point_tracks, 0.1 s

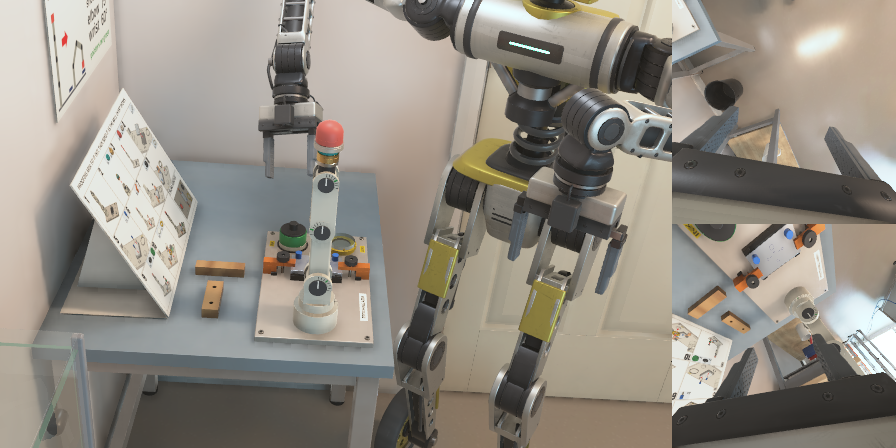R -84 -99 1532, 0 99 -12, 96 -3 -29, 70. L 290 55 1089, -8 86 51, 83 34 -44, 110. Base. Camera 936, 8 -86 -51
0: (289.9, 105.8, 1.546)
1: (266.4, 170.6, 1.545)
2: (312.5, 168.2, 1.519)
10: (577.4, 184.6, 1.027)
11: (605.2, 283.5, 1.060)
12: (510.8, 247.8, 1.117)
base: (0.000, 0.000, 0.000)

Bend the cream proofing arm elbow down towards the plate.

0: (294.5, 98.2, 1.535)
1: (270.2, 161.3, 1.515)
2: (315.9, 158.8, 1.498)
10: (577.4, 184.5, 1.027)
11: (605.2, 283.4, 1.060)
12: (510.8, 247.7, 1.117)
